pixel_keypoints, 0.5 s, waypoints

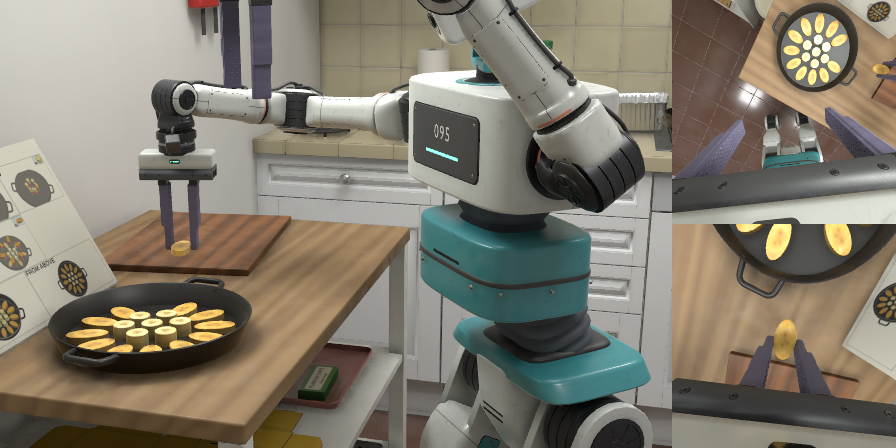R -276 32 1698, 1 96 27, -100 0 6, 33. L -122 -190 1288, 1 97 26, -37 -24 90, 128. Base. Camera 556, -1 -97 -26

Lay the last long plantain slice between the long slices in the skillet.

R317461425335564429306566423 L407156500 B500500500
